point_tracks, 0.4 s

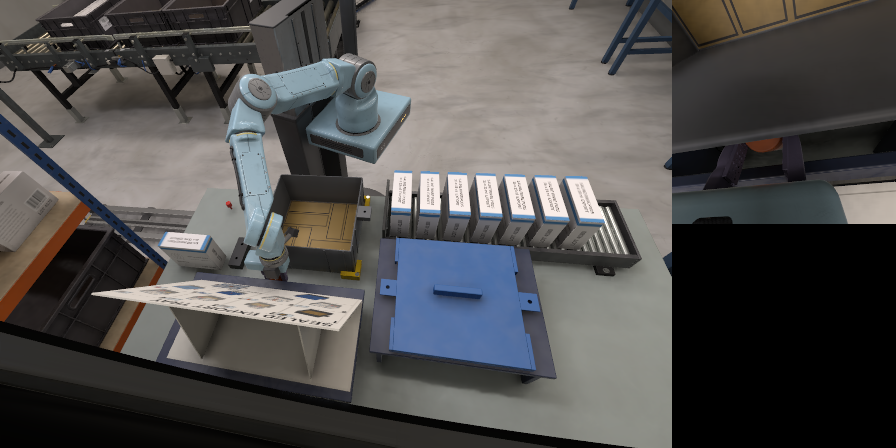R -142 143 834, 10 68 73, 98 7 -19, 37. Base. Camera 813, -12 -58 -80
0: (270.6, 248.7, 0.746)
1: (271.6, 275.6, 0.839)
2: (291.9, 277.7, 0.828)
base: (0.000, 0.000, 0.000)

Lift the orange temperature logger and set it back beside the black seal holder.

0: (274.2, 249.8, 0.746)
1: (281.3, 277.5, 0.835)
2: (288.5, 278.3, 0.831)
